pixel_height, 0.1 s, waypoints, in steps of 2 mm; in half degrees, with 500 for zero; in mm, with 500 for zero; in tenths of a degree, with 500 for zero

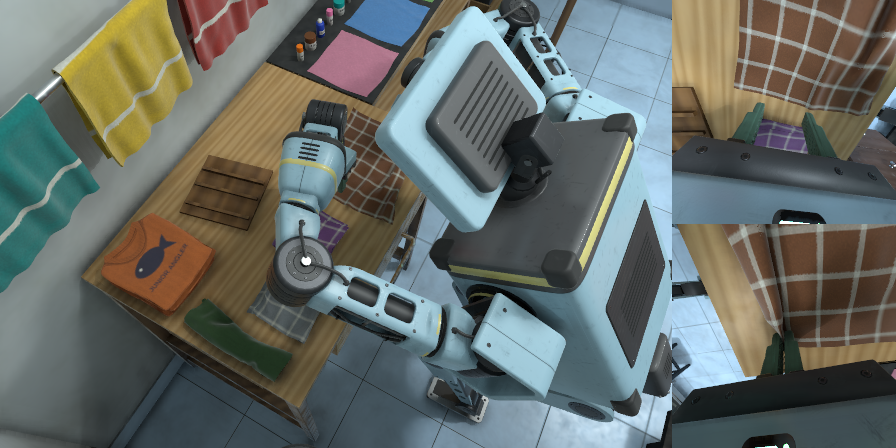R 170 995 775, 0 100 0, -91 0 42, 4. L -31 945 626, 0 100 1, 86 0 -52, 54. Base. Camera 1811, -1 88 48, 100 2 0

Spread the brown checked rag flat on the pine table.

R409134421500500499501 L328180434500499500500 B500500500
